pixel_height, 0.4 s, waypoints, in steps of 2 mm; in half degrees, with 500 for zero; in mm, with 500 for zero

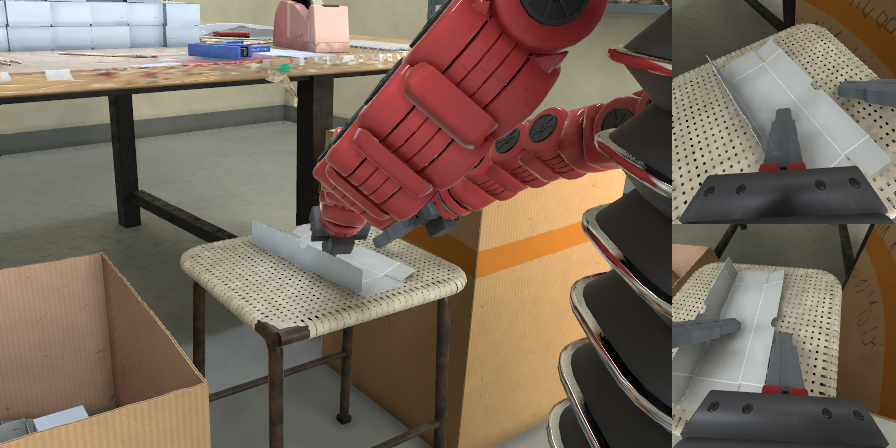R 86 381 1030, -62 64 46, 69 16 70, 0. L -1 391 986, -12 70 71, 99 0 17, 0. Camera 858, 1 33 95, 100 -3 0

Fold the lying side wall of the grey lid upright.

R381241237500500500500 L328256232500501500501
